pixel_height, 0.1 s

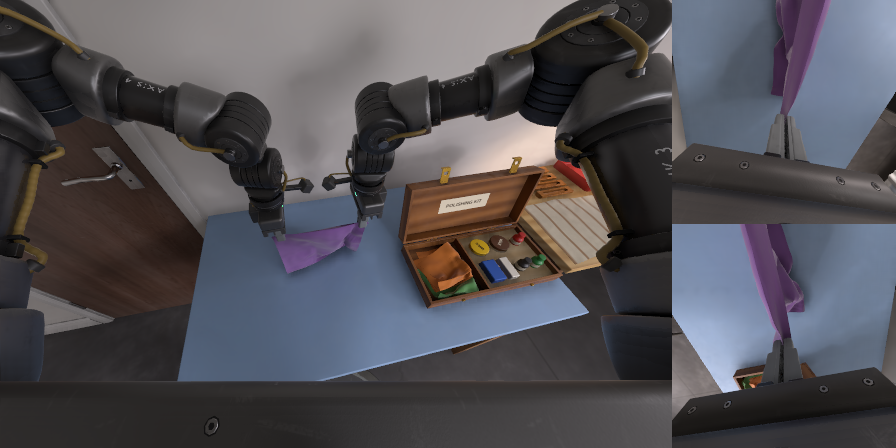R 69 460 372, 0 100 0, -21 0 98, 3. L -140 460 329, 0 100 0, 21 0 -98, 2. Base. Head 0 52. Camera 647, 0 78 62, 100 0 0

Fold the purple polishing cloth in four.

R362228173500500500499 L281241173500500500499 B500500500 E500500
